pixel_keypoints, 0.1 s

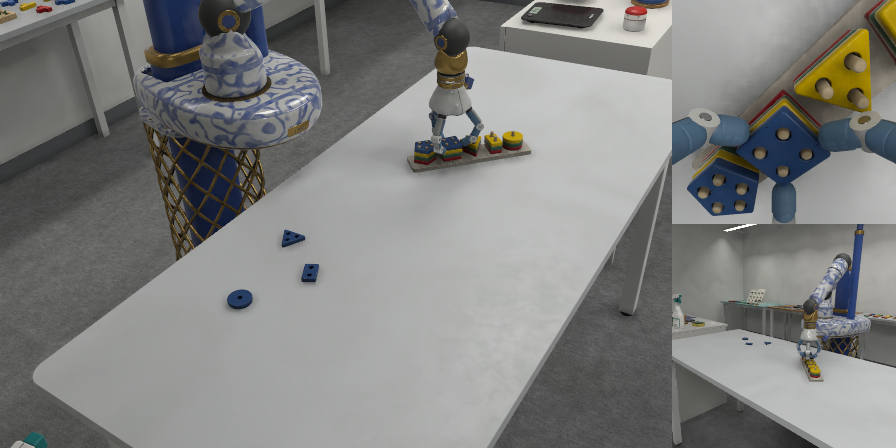R 257 -180 1607, 7 82 57, 44 49 -75, 51, tips 0 -34 138, 28 17 134, -30 17 137. Base. Camera 833, -7 -82 -57

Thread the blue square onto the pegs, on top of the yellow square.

R613308500602370502621391498t500499502i502501501m498501503 B500500500
